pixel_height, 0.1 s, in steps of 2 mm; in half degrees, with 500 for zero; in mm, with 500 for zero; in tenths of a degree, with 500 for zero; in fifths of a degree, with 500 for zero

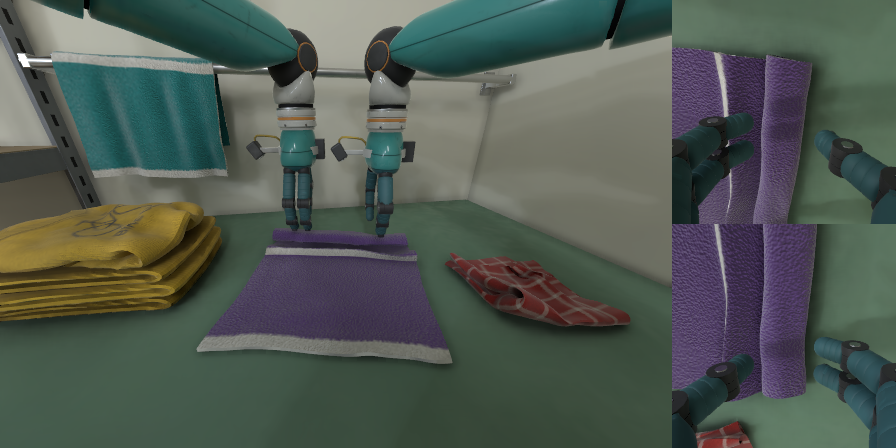R 76 158 375, 0 100 1, 3 -1 100, 45, tips 0 -32 146, 12 31 147, -12 30 147. L -59 156 390, 1 100 2, 6 -2 100, 46, tips 0 32 146, 12 -31 147, -12 -31 147. Base. Head 0 24. Camera 1072, 0 41 91, 100 0 0

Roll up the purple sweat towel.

R377223453494500500502t500499500i500501500m500501500 L303219454494500500502t500501500i500499500m500499500 B500500500
